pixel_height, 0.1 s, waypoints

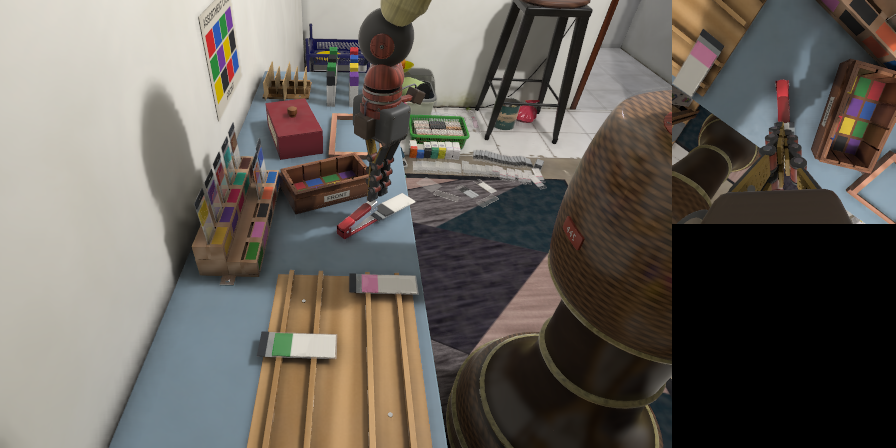R 78 482 661, 1 100 0, -64 1 77, 0. Camera 553, 0 65 76, 100 0 0

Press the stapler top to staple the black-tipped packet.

R376196046500500500501
